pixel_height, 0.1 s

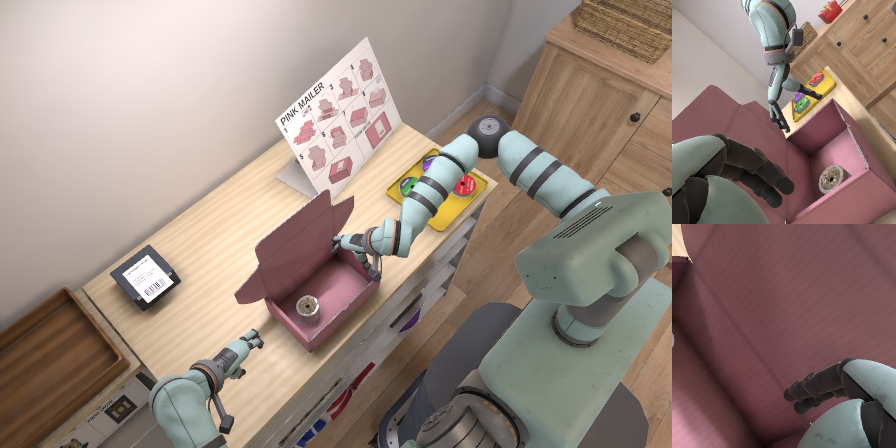R 20 1005 543, -1 100 0, -82 -1 57, 81, tips 13 -10 103, 17 89 104, 3 89 105. L -187 928 281, 13 97 23, -48 26 -84, 47, tips 13 -10 105, 18 -69 105, 4 -70 105. Base. Camera 1131, -1 84 54, 100 2 0

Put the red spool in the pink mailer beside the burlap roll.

R370244126500500498499t500500500i500500500m500500500 L249357203500500500501t500500500i500500500m500500500
